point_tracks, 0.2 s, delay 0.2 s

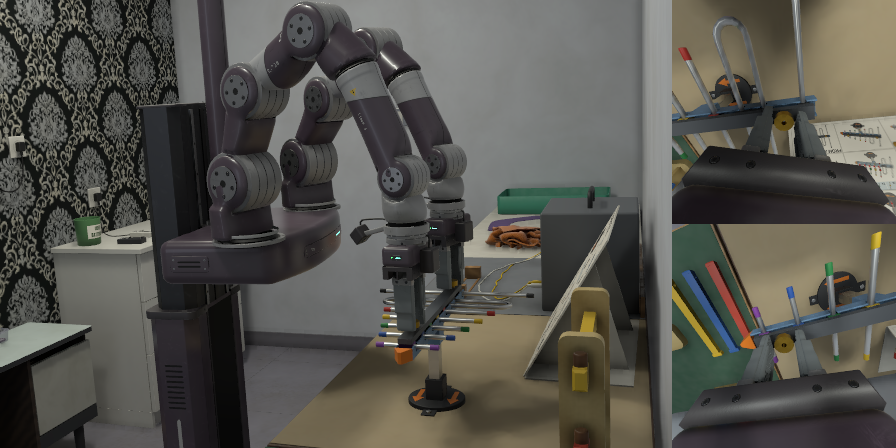R 118 149 1233, 7 99 14, 44 -16 89, 32. L 216 106 1492, 7 99 15, 63 -16 76, 32. Base. Camera 535, -6 -99 -16
0: (406.3, 242.9, 1.216)
1: (404.2, 322.9, 1.210)
2: (416.1, 314.1, 1.256)
10: (446.1, 216.5, 1.474)
11: (456.2, 276.2, 1.512)
12: (441.7, 282.1, 1.472)
base: (0.000, 0.000, 0.000)

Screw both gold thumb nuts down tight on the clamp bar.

0: (407.2, 243.4, 1.216)
1: (419.3, 322.6, 1.210)
2: (402.3, 315.4, 1.257)
10: (446.3, 216.4, 1.474)
11: (444.4, 276.4, 1.517)
12: (454.0, 282.0, 1.467)
